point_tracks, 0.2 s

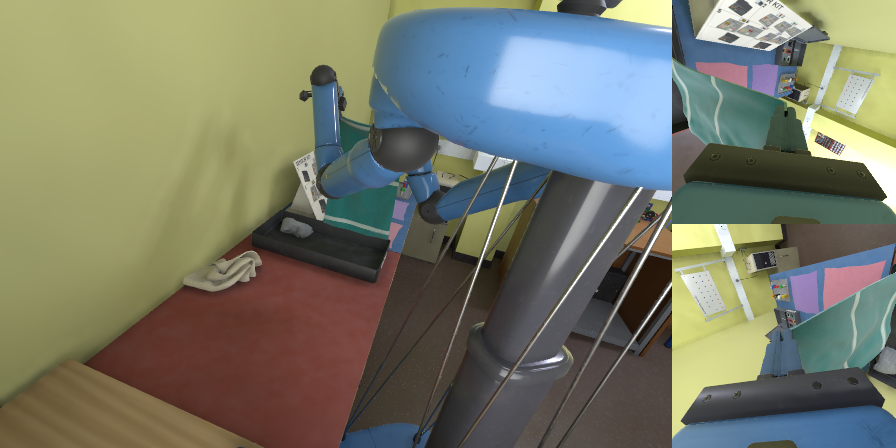R 243 -318 1141, 17 16 97, -31 94 -10, 3. L 5 -384 1200, 18 19 97, 30 -95 13, 3. Base. Camera 704, 14 -88 -45
0: (407.9, 112.2, 1.024)
1: (407.5, 126.1, 1.142)
2: (405.5, 132.3, 1.140)
10: (329.6, 97.0, 1.084)
11: (337.2, 112.5, 1.201)
12: (335.3, 118.4, 1.199)
base: (0.000, 0.000, 0.000)

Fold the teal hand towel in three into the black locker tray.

0: (407.9, 112.2, 1.024)
1: (407.4, 126.4, 1.142)
2: (405.7, 131.9, 1.140)
10: (329.6, 97.0, 1.084)
11: (337.1, 112.9, 1.201)
12: (335.5, 117.9, 1.199)
